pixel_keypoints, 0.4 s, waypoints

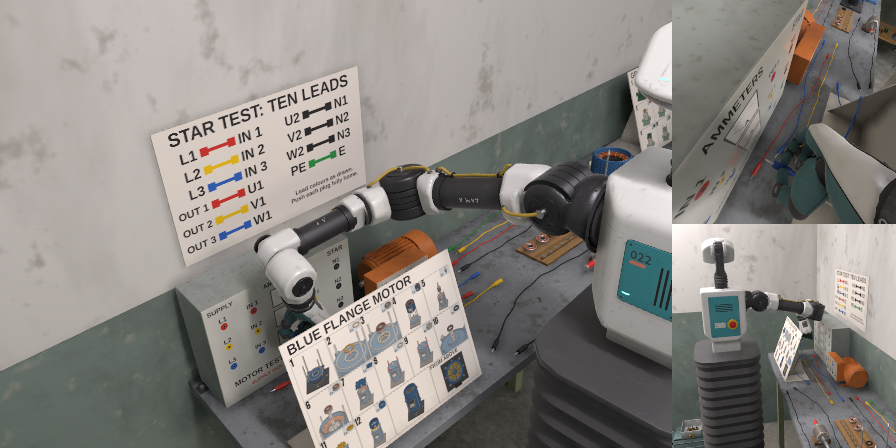R -87 238 1268, -41 79 46, 75 1 66, 0, tips 18 35 106, 20 54 108, 7 45 62, -10 43 55, -22 42 50. Base. Camera 1004, -9 -85 -52

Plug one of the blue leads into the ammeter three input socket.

R480606500453670499461668499t500508495i501491493m500500500r499501500l500500500 B539497500
